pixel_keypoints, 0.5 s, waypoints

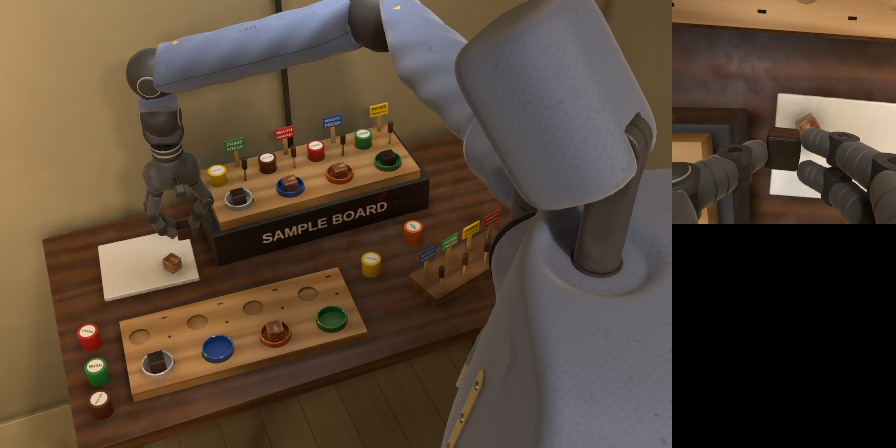R -317 -4 1768, 3 74 67, -95 23 -21, 25, tips 0 -25 177, 15 23 179, -15 22 179. Base. Camera 1298, -4 -75 -66

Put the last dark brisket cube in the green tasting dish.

R415492459429557460414563462t500505499i500498499m500497499 B500500500
